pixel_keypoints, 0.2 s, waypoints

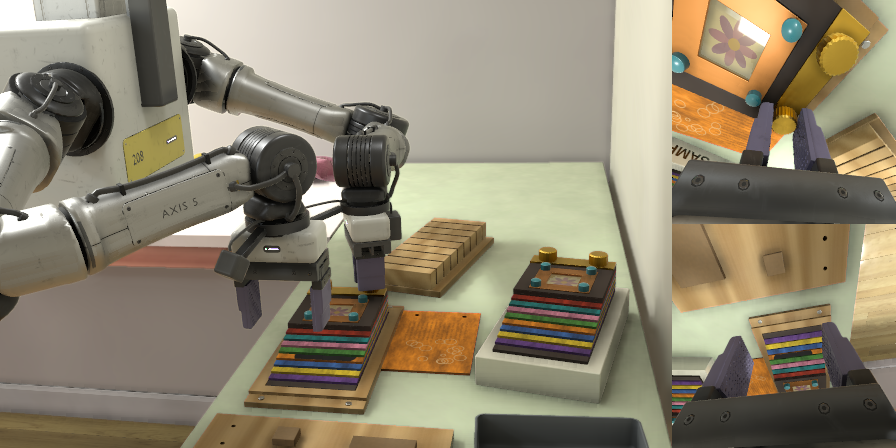R -56 100 951, 7 95 30, -97 -1 24, 70. L 48 77 1230, 7 95 31, -12 -30 95, 23. Base. Camera 524, -6 -95 -30

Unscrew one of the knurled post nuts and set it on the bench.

R440480500 L527459500528575490536581511 B500500500
